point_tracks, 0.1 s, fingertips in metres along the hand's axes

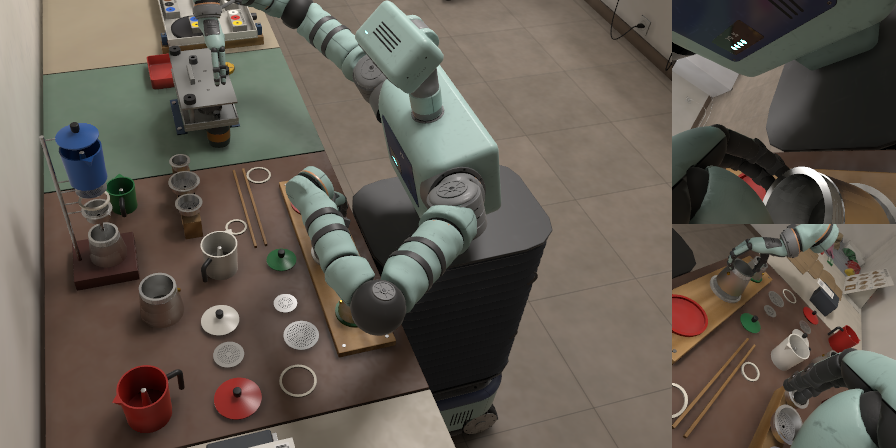R -271 -359 1650, -4 71 70, 20 70 -69, 81, tips 13 -10 103, 18 89 104, 3 90 105. L -5 5 1522, -4 71 70, -41 63 -66, 53, tips 13 -6 105, 18 -71 106, 4 -71 105. Base. Camera 1177, 4 -71 -70
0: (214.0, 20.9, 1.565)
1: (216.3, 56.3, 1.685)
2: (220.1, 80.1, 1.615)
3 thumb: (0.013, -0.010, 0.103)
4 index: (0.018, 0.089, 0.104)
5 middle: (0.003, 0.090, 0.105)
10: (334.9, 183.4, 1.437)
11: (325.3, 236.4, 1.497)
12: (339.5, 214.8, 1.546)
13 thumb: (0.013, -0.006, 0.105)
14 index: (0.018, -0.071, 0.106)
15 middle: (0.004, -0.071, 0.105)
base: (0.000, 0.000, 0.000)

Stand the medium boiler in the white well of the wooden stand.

0: (213.9, 20.9, 1.566)
1: (216.3, 56.4, 1.685)
2: (220.0, 80.1, 1.615)
10: (334.7, 186.9, 1.445)
11: (326.7, 237.2, 1.510)
12: (337.9, 220.0, 1.549)
13 thumb: (0.015, -0.034, 0.100)
14 index: (0.017, -0.054, 0.104)
15 middle: (0.004, -0.061, 0.103)
